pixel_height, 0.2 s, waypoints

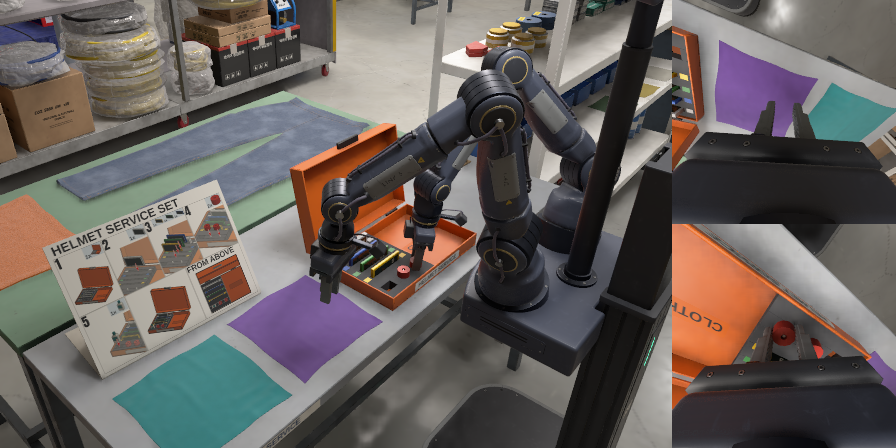R 205 929 1265, -10 99 1, -3 1 -100, 31. L -12 795 975, -9 99 4, -46 0 -89, 25. Base. Camera 976, 0 54 84, 100 0 0

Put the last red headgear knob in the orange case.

R415260046499500500511 L329291181500502500500 B499500500
